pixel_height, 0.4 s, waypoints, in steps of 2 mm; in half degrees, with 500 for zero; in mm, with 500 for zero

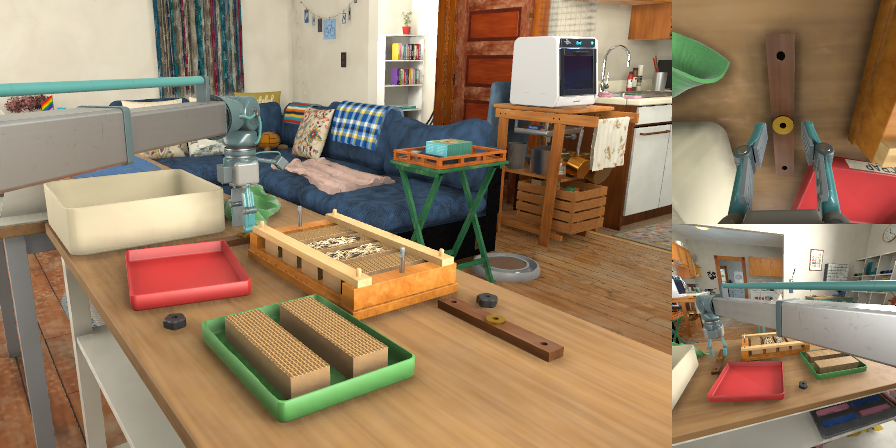R -196 335 1204, 0 100 0, 56 0 -83, 42. Camera 1179, 0 27 96, 100 0 0

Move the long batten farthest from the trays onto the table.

R268192457500467500500
